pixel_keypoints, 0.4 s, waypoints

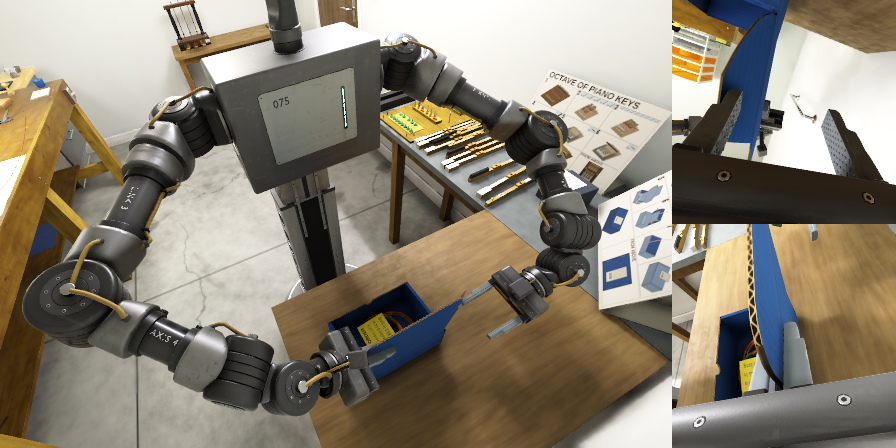R 95 237 591, 80 -3 60, 45 70 -55, 3. L 308 199 672, -86 52 -1, 44 70 -56, 72. Base. Camera 1632, -10 -68 -73

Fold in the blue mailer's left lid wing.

R499714501547680497551693502 L664592505632666502602607508 B500500500
